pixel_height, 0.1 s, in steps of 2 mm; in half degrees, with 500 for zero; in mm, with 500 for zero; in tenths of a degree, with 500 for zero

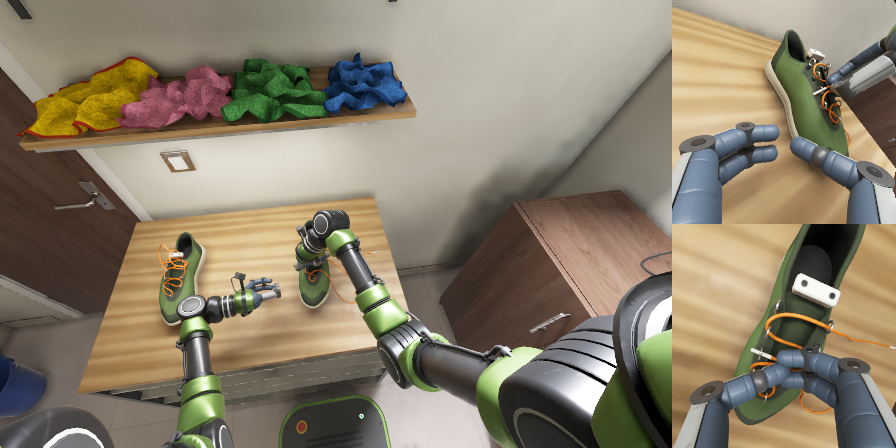R -74 806 445, -1 98 21, 85 -11 52, 0, tips 0 -3 127, 12 2 129, -12 1 129. L -192 823 378, 55 50 67, 83 -41 -38, 10, tips 0 15 130, 12 -13 130, -12 -13 131. Base. Camera 1785, 0 80 60, 100 0 0

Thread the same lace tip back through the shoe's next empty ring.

R310263487501506495500t500508495i500492495m500493496 L274283481500500500501t500500500i500500500m500500500 B500500500
